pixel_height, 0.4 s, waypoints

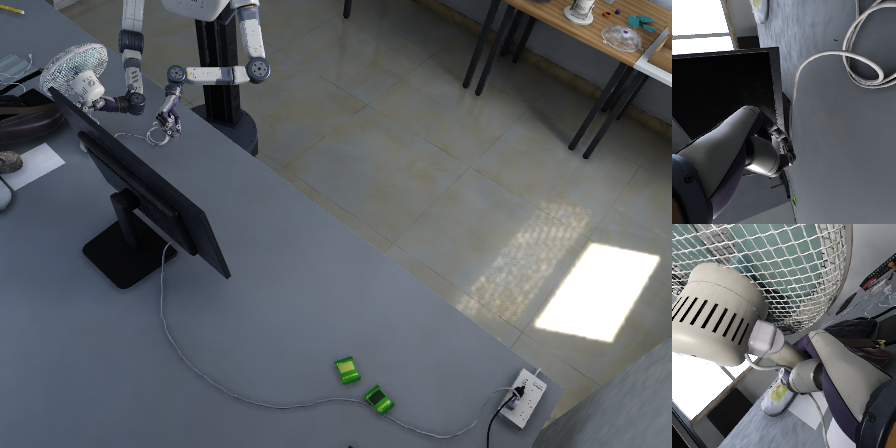R -824 1501 1571, -42 -10 -90, -85 -31 43, 0, tips 15 50 120, 22 53 125, 5 37 119, -12 43 119, -28 60 109. L -479 1567 1554, 50 59 -64, 79 -1 61, 5, tips 16 -33 124, 16 -60 125, 7 -45 63, -10 -43 56, -22 -42 51. Base. Camera 1688, 8 80 59, 100 -10 0

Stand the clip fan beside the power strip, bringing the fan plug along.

R078099233500498500500t510543463i496469481m501494496r501497499l501499500 L173131124503500502495t504467485i506532484m500500501r500501500l500500500 B500500500
